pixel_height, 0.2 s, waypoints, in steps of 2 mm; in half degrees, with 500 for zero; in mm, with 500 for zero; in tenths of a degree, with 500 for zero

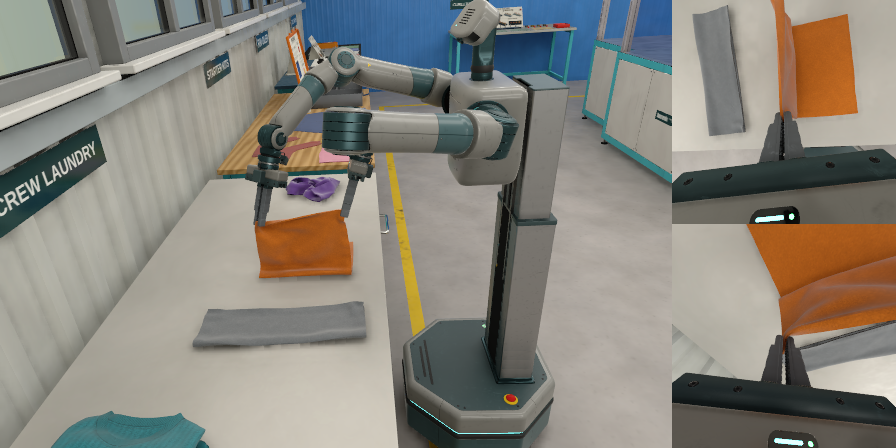R -276 639 1293, -24 93 -29, 82 3 -57, 6. L -14 620 1286, -31 94 -14, 0 15 99, 3. Base. Camera 1632, -3 46 89, 100 6 0

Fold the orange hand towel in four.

R255228499500501501501 L343218510503502500497 B500500500
